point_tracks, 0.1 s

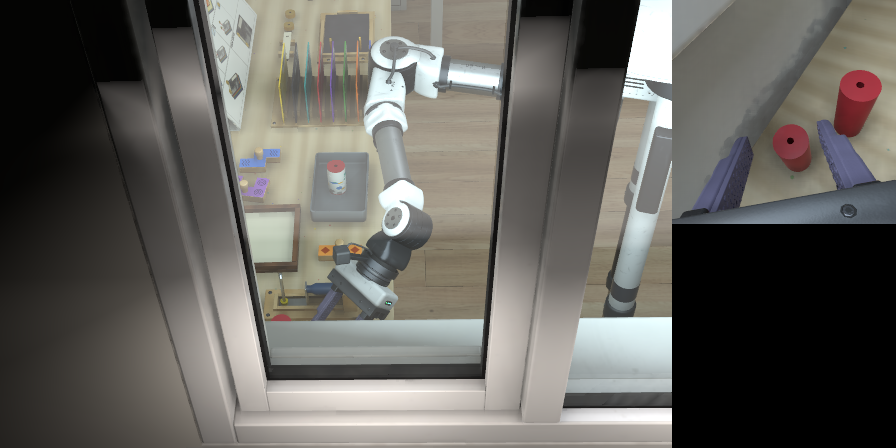R -11 184 1666, -56 81 16, -62 -55 56, 58. Base. Camera 1433, -6 -68 -73
0: (369.7, 275.9, 1.647)
1: (343.2, 348.0, 1.644)
2: (314.3, 319.5, 1.688)
base: (0.000, 0.000, 0.000)

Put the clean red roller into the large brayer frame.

0: (369.1, 277.2, 1.649)
1: (342.6, 349.2, 1.646)
2: (313.8, 320.7, 1.690)
